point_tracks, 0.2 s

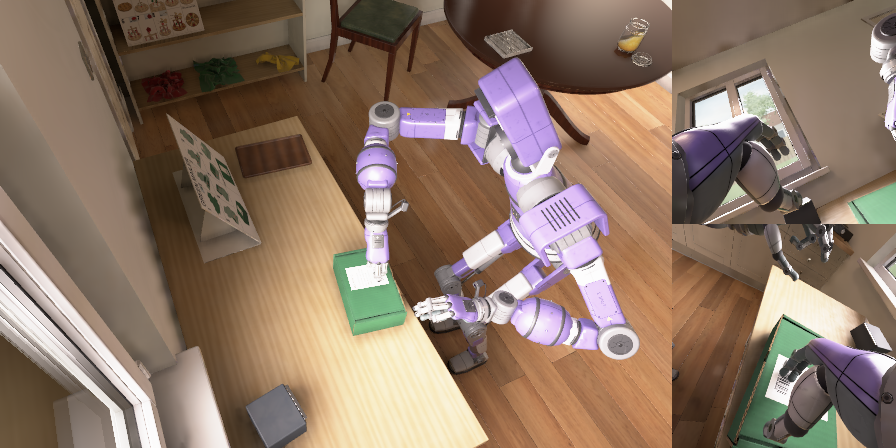R 124 109 1515, -5 40 91, 6 91 -40, 64, tips 15 7 125, 24 87 126, 6 86 125, -10 40 66. L 226 236 1329, -91 34 24, 37 40 84, 52, tips 15 -13 124, 23 -80 125, 7 -81 125, -10 -40 66. Base. Camera 1377, 3 -60 -80
0: (382.0, 244.8, 1.406)
1: (375.2, 246.3, 1.532)
2: (377.7, 272.8, 1.498)
3: (0.015, 0.007, 0.125)
4: (0.024, 0.087, 0.126)
5: (0.006, 0.086, 0.125)
6: (-0.010, 0.040, 0.066)
10: (465.6, 298.9, 1.300)
11: (424.2, 316.2, 1.359)
12: (417.9, 309.4, 1.299)
13: (0.015, -0.013, 0.124)
14: (0.023, -0.080, 0.125)
15: (0.007, -0.081, 0.125)
16: (-0.010, -0.040, 0.066)
base: (0.000, 0.000, 0.000)

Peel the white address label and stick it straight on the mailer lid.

0: (385.6, 239.5, 1.392)
1: (378.6, 240.8, 1.519)
2: (381.4, 268.0, 1.486)
4: (0.025, 0.087, 0.126)
5: (0.007, 0.087, 0.126)
10: (465.5, 299.0, 1.300)
11: (424.2, 316.2, 1.359)
12: (417.8, 309.4, 1.299)
